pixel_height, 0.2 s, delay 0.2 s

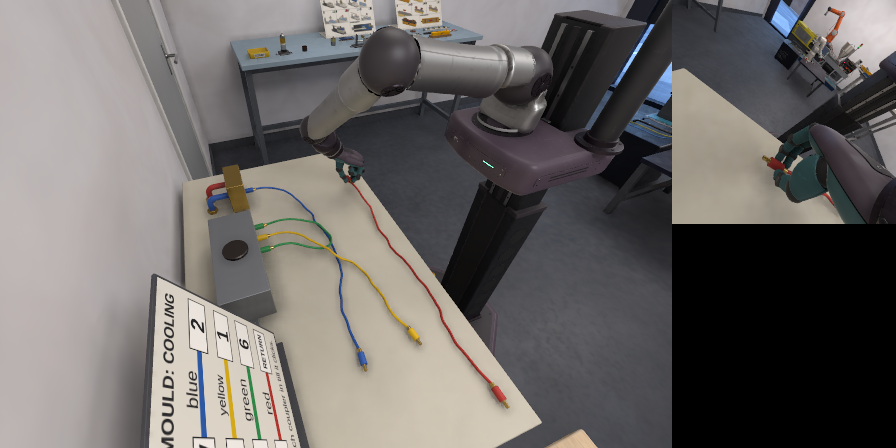R 37 606 824, 0 100 0, 92 0 38, 8, tips 16 37 122, 23 61 125, 7 59 124, -10 41 58, -21 41 53. Base. Camera 648, -1 70 71, 100 1 0

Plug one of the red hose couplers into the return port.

R330169076500466500492t501515495i499491497m499493497r499501498l500500499 B500500500
